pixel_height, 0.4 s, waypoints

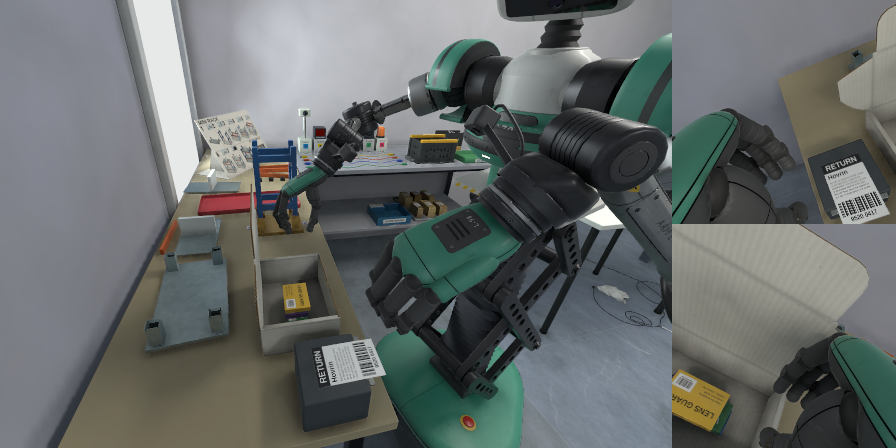R -69 330 594, 2 98 -19, -98 -2 -21, 32, tips 15 24 124, 21 71 125, 4 71 125, -12 70 122, -27 72 109. L 88 236 272, -7 96 28, 95 -2 32, 29, tips 15 -25 124, 21 -69 126, 4 -68 125, -12 -70 122, -28 -71 109. Base. Camera 501, 2 47 88, 100 -4 0

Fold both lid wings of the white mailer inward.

R285191231479501494496t500504500i501498500m501499500r500500500l500500500 L323271253511507505501t500500500i500500500m500499500r500500500l500500500 B500500500
